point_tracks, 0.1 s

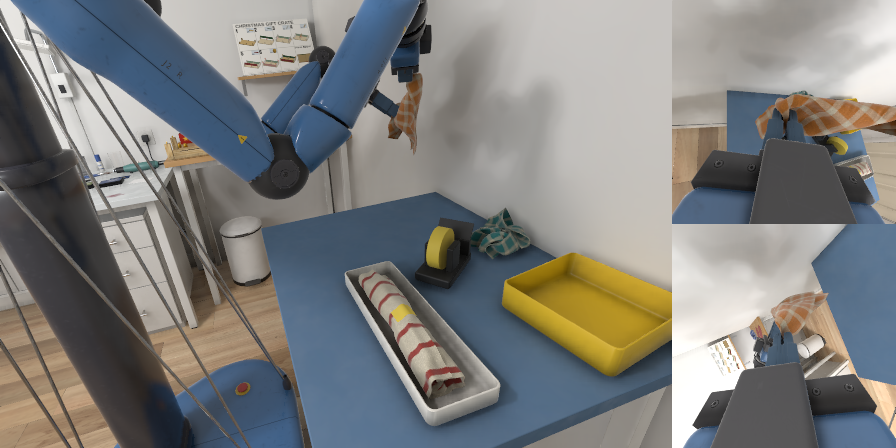R 143 -309 700, 21 16 96, -2 99 -16, 2. L 153 -290 881, 83 55 5, -1 11 -99, 9. Base. Camera 397, -10 -90 -42
0: (403.3, 32.0, 0.584)
1: (404.1, 68.0, 0.702)
2: (404.3, 78.0, 0.698)
10: (355.6, 84.5, 0.875)
11: (394.8, 109.9, 0.866)
12: (393.0, 112.3, 0.895)
base: (0.000, 0.000, 0.000)

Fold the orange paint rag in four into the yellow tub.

0: (403.2, 31.9, 0.584)
1: (404.1, 68.5, 0.701)
2: (404.2, 77.4, 0.698)
10: (345.7, 88.1, 0.881)
11: (384.2, 113.5, 0.871)
12: (383.8, 114.7, 0.896)
